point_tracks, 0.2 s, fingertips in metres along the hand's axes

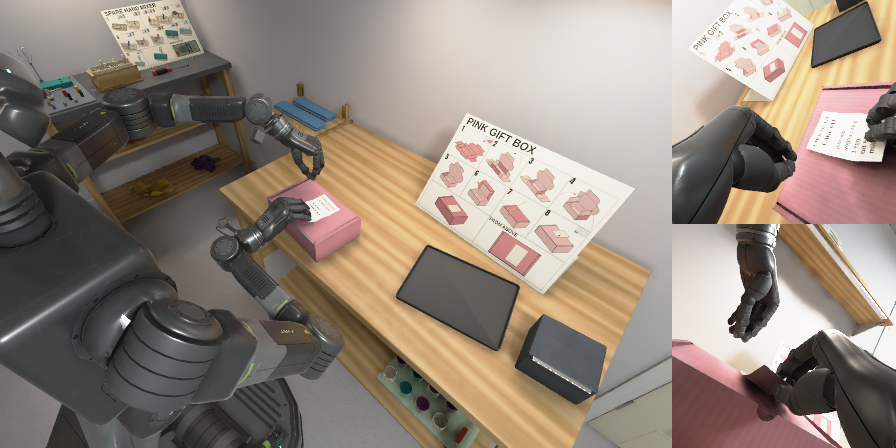R -91 -35 887, 70 -6 71, 36 -82 -44, 0, tips 16 42 124, 21 53 125, 4 52 125, -12 48 120, -28 49 110. L -70 -140 936, 12 74 66, -99 1 17, 0, tips 15 -42 123, 21 -52 126, 4 -50 125, -12 -51 122, -27 -53 109. Base. Camera 1530, 0 -70 -72
0: (263.1, 211.6, 0.802)
1: (300.2, 213.1, 0.892)
2: (302.5, 206.8, 0.883)
3 thumb: (0.016, 0.042, 0.124)
4 index: (0.021, 0.053, 0.125)
5 middle: (0.004, 0.052, 0.125)
6 ring: (-0.012, 0.048, 0.120)
7 little: (-0.028, 0.049, 0.110)
10: (302.5, 135.5, 0.857)
11: (307.0, 174.1, 0.938)
12: (313.8, 173.9, 0.935)
13 thumb: (0.015, -0.042, 0.123)
14 index: (0.021, -0.052, 0.126)
15 middle: (0.004, -0.050, 0.125)
16 ring: (-0.012, -0.051, 0.122)
17 little: (-0.027, -0.053, 0.109)
base: (0.000, 0.000, 0.000)

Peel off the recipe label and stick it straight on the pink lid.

0: (263.8, 212.5, 0.801)
1: (300.3, 213.3, 0.891)
2: (302.7, 207.0, 0.883)
3 thumb: (0.016, 0.054, 0.120)
4 index: (0.021, 0.045, 0.121)
5 middle: (0.005, 0.047, 0.123)
10: (302.5, 135.4, 0.857)
11: (307.0, 174.1, 0.938)
12: (313.8, 173.8, 0.935)
13 thumb: (0.015, -0.046, 0.122)
14 index: (0.021, -0.049, 0.125)
15 middle: (0.004, -0.049, 0.125)
